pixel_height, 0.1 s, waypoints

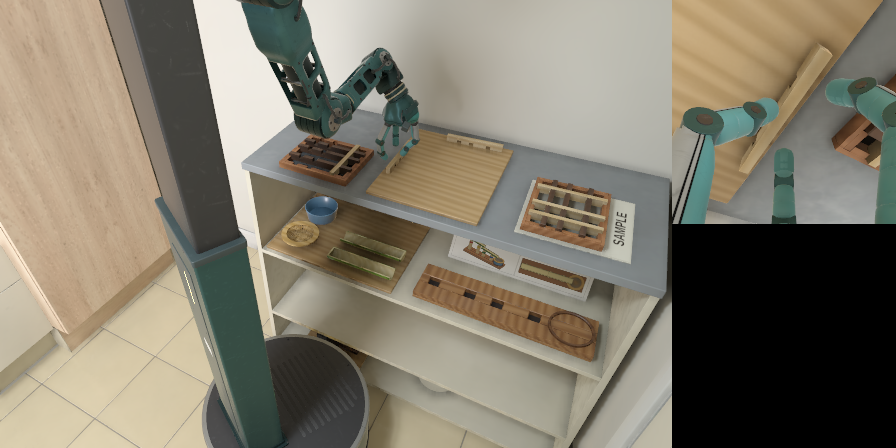R 157 699 1157, 0 100 0, -88 0 47, 53, tips 0 -14 152, 39 22 153, -39 23 153. Base. Camera 756, -1 64 77, 100 2 0

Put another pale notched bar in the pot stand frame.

R397153046500500501499t500499499i500500500m499500500 B500500500
